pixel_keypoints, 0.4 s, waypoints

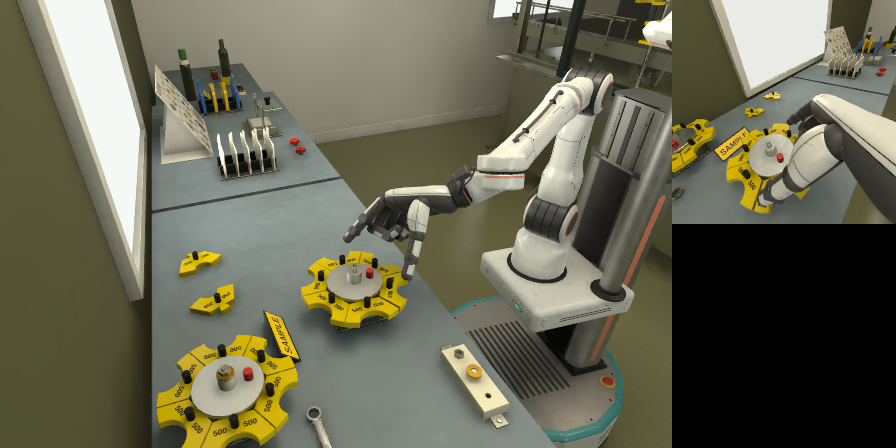R 87 60 929, -49 87 4, -70 -42 58, 98, tips 21 -14 175, 22 148 176, 9 62 106, -14 56 93, -30 55 84. Camera 700, -3 -84 -55

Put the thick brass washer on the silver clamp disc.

R585471471573564480539532464t500520502i499483502m500500500r500501502l500501500
